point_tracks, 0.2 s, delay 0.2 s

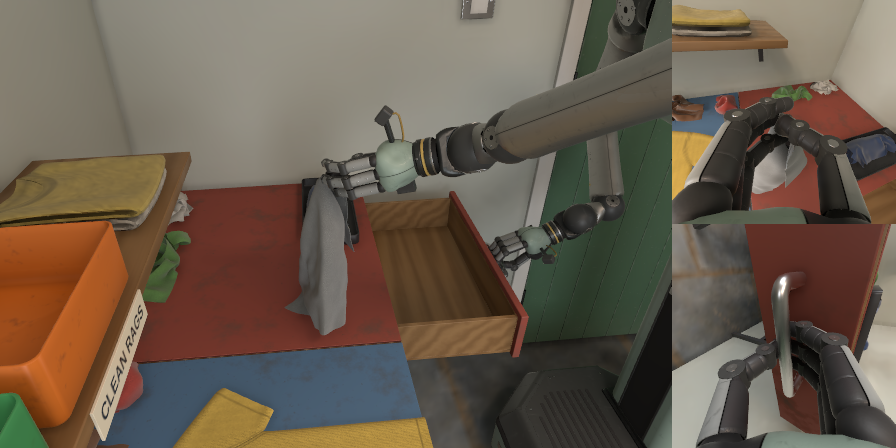R 417 101 1302, -84 49 24, -54 -68 -49, 0, tips 0 -6 143, 23 3 144, 0 5 145, -23 4 144. L -4 -84 841, -91 13 39, 27 -53 80, 0, tips 0 3 142, 23 1 143, 0 -14 148, -23 1 143. Base. Camera 1511, -3 -84 -54
0: (536.2, 239.5, 1.273)
1: (494.9, 263.8, 1.307)
2: (492.0, 258.9, 1.298)
3: (0.000, -0.006, 0.143)
4: (0.023, 0.003, 0.144)
5: (0.000, 0.005, 0.145)
6: (-0.023, 0.004, 0.144)
10: (400.6, 160.9, 0.794)
11: (334.2, 171.1, 0.849)
12: (330.9, 176.5, 0.833)
13: (0.000, 0.003, 0.142)
14: (0.023, 0.001, 0.143)
15: (0.000, -0.014, 0.148)
16: (-0.023, 0.001, 0.143)
base: (0.000, 0.000, 0.000)

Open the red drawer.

0: (541.7, 238.7, 1.273)
1: (500.3, 263.1, 1.307)
2: (497.4, 258.3, 1.297)
3: (0.000, 0.014, 0.130)
4: (0.023, -0.003, 0.140)
5: (0.000, -0.004, 0.141)
6: (-0.023, -0.003, 0.140)
10: (400.9, 160.9, 0.794)
11: (334.4, 171.0, 0.849)
12: (331.2, 176.3, 0.833)
13: (0.000, -0.006, 0.137)
15: (0.000, 0.001, 0.143)
